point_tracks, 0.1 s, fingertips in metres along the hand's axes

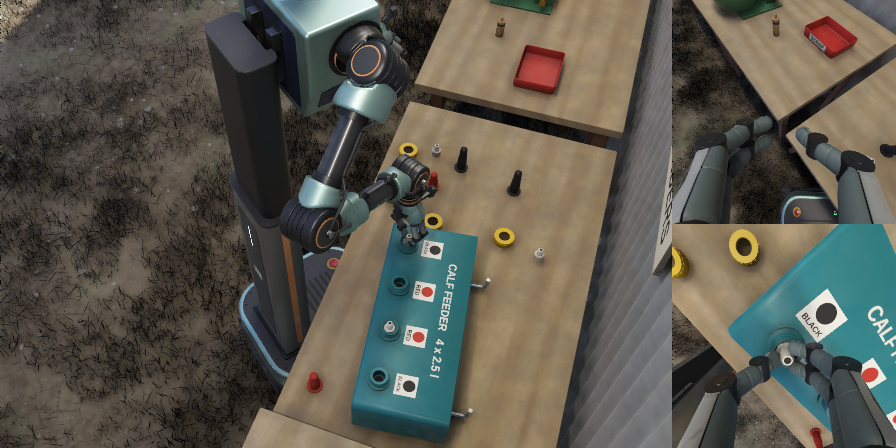R 180 27 1839, 7 60 80, 64 59 -50, 7, tips 0 -12 146, 12 13 147, -12 12 146. L 184 -518 2157, 57 16 80, 53 68 -51, 25, tips 0 22 146, 12 -21 146, -12 -21 147. Base. Camera 1685, -3 -58 -81
0: (407.7, 204.2, 1.743)
1: (403.4, 230.6, 1.846)
2: (410.9, 237.2, 1.832)
3 thumb: (0.000, -0.012, 0.146)
4 index: (0.012, 0.013, 0.147)
5 middle: (-0.012, 0.012, 0.146)
10: (376.1, 30.8, 2.060)
11: (402.1, 50.5, 2.145)
12: (393.3, 41.9, 2.168)
13 thumb: (0.000, 0.022, 0.146)
14 index: (0.012, -0.021, 0.146)
15 middle: (-0.012, -0.021, 0.147)
base: (0.000, 0.000, 0.000)

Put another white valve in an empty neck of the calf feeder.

0: (407.8, 201.3, 1.735)
1: (401.5, 226.4, 1.841)
2: (412.8, 236.2, 1.821)
3 thumb: (0.000, -0.021, 0.146)
4 index: (0.012, 0.021, 0.147)
5 middle: (-0.012, 0.020, 0.146)
10: (376.2, 30.8, 2.060)
11: (402.2, 50.5, 2.145)
12: (393.3, 41.9, 2.168)
